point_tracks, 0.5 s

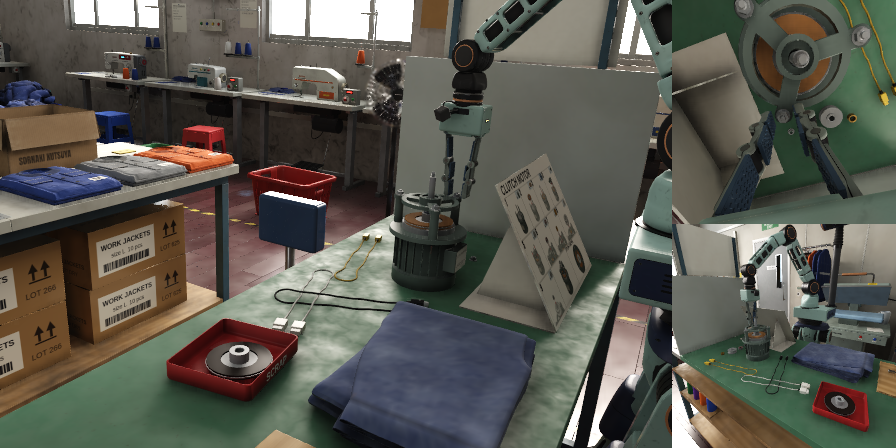R 270 -83 1311, -5 95 31, -83 -21 52, 28. Base. Camera 520, 5 -95 -31
0: (462.9, 132.0, 1.274)
1: (466.7, 187.8, 1.299)
2: (446.6, 183.9, 1.323)
base: (0.000, 0.000, 0.000)

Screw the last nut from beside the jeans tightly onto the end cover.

0: (462.9, 132.2, 1.274)
1: (460.9, 186.0, 1.313)
2: (452.6, 186.1, 1.309)
